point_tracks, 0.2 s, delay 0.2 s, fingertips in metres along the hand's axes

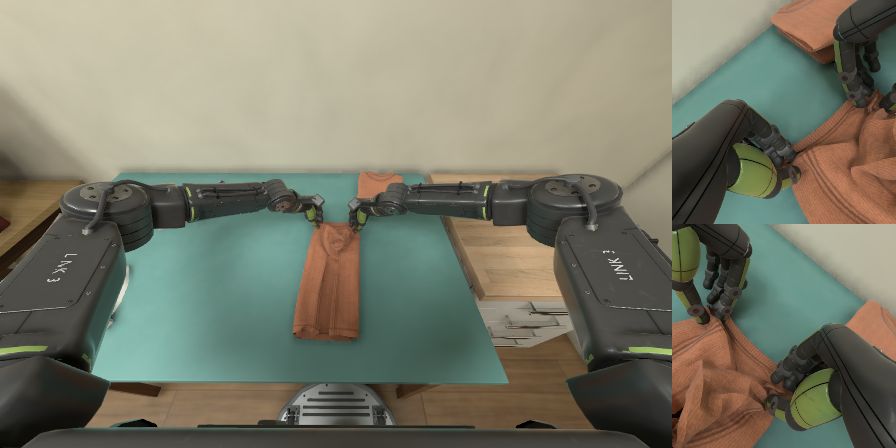R 61 5 739, -21 71 68, -31 -70 64, 11, tips 16 30 124, 21 55 126, 4 57 125, -13 60 121, -28 58 109. L -60 -4 747, 21 71 67, -31 70 -64, 5, tips 16 -35 125, 21 -52 126, 4 -57 126, -13 -57 122, -28 -58 109. Base. Head 0 48. Camera 1370, 0 -67 -74
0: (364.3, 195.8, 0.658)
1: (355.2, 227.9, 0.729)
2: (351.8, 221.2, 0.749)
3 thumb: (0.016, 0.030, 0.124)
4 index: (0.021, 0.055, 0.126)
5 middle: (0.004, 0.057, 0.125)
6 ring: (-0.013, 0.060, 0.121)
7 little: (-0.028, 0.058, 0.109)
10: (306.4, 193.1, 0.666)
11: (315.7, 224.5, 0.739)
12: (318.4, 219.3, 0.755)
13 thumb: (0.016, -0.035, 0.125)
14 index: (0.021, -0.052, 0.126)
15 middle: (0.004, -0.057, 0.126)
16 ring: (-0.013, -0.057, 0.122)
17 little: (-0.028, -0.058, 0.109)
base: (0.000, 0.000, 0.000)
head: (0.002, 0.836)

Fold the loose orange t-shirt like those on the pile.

0: (364.5, 196.6, 0.660)
1: (355.0, 227.8, 0.733)
2: (352.3, 222.5, 0.749)
3 thumb: (0.015, 0.027, 0.124)
4 index: (0.021, 0.048, 0.125)
5 middle: (0.004, 0.048, 0.126)
6 ring: (-0.013, 0.052, 0.121)
7 little: (-0.027, 0.050, 0.109)
10: (306.2, 193.8, 0.668)
11: (315.8, 224.5, 0.742)
12: (318.0, 220.3, 0.755)
13 thumb: (0.015, -0.038, 0.124)
14 index: (0.021, -0.047, 0.125)
15 middle: (0.004, -0.047, 0.125)
16 ring: (-0.013, -0.048, 0.122)
17 little: (-0.028, -0.049, 0.109)
head: (0.005, 0.835)
